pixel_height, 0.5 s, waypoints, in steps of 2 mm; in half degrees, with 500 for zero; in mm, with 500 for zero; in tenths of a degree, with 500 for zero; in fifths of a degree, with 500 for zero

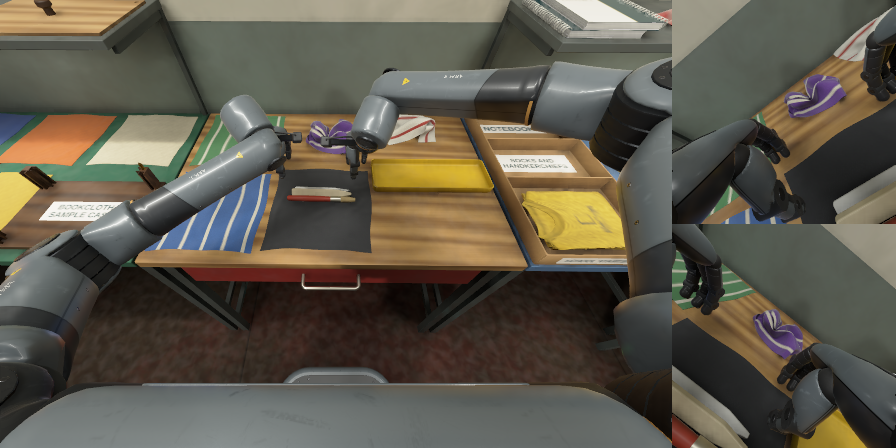R 45 471 518, -3 100 0, -1 0 100, 37, tips 16 20 124, 26 73 125, 6 74 125, -15 74 121. L -142 469 532, 3 100 1, 0 1 -100, 55, tips 17 -8 124, 26 -78 125, 6 -80 125, -15 -79 121. Base. Head 0 55. Camera 1304, 0 82 57, 100 0 0

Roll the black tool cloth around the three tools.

R352170407500500500501t500500500i500501500m500500500r500500500 L288167409500500500482t500486500i500507500m500506499r500504500 B500500500
